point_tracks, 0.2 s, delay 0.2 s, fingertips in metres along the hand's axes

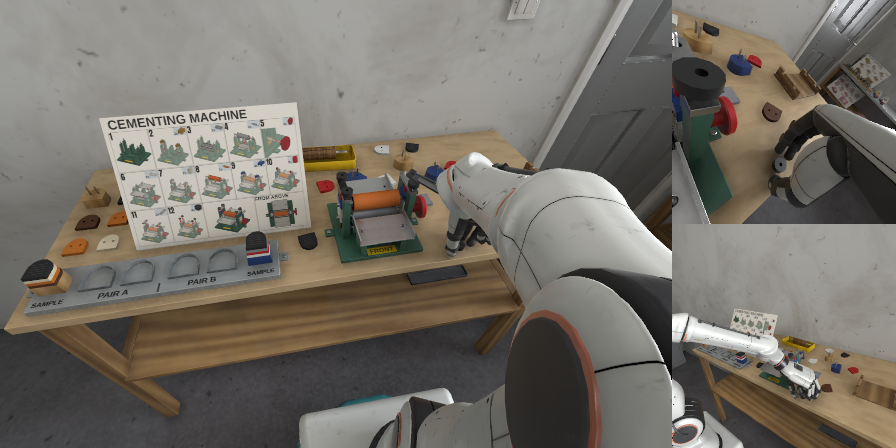R 295 46 747, -1 69 72, 76 -46 45, 38, tips 21 37 176, 34 97 178, 9 96 178, -14 57 94, -30 56 85. Base. Head -10 46. Camera 588, 0 -70 -72
0: (476.3, 205.1, 0.661)
1: (452.3, 248.4, 0.734)
2: (466.6, 236.2, 0.760)
3 thumb: (0.021, 0.037, 0.176)
4 index: (0.034, 0.097, 0.178)
5 middle: (0.009, 0.096, 0.178)
6 ring: (-0.014, 0.057, 0.094)
7 little: (-0.030, 0.056, 0.085)
base: (0.000, 0.000, 0.000)
head: (-0.170, 0.799)

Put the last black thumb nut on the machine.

0: (476.3, 205.0, 0.661)
1: (453.7, 247.1, 0.737)
2: (465.2, 237.4, 0.758)
3 thumb: (0.021, 0.042, 0.177)
4 index: (0.034, 0.088, 0.178)
5 middle: (0.009, 0.089, 0.178)
7 little: (-0.030, 0.056, 0.084)
head: (-0.167, 0.799)
